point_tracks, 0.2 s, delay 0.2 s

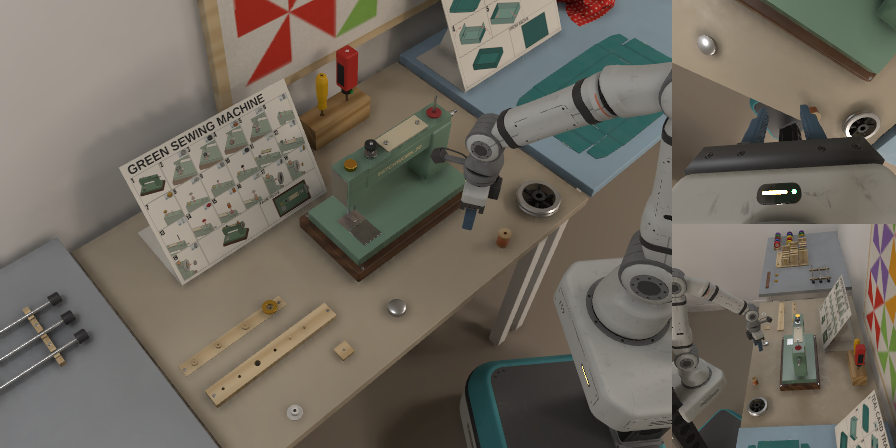R 281 -20 1439, 0 62 79, 29 -75 59, 46. Base. Camera 2079, 0 -61 -79
0: (478.8, 174.6, 1.344)
1: (466.5, 225.1, 1.419)
2: (472.1, 201.7, 1.458)
base: (0.000, 0.000, 0.000)

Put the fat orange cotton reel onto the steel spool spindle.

0: (496.8, 172.8, 1.428)
1: (478.7, 218.2, 1.507)
2: (495.1, 200.7, 1.537)
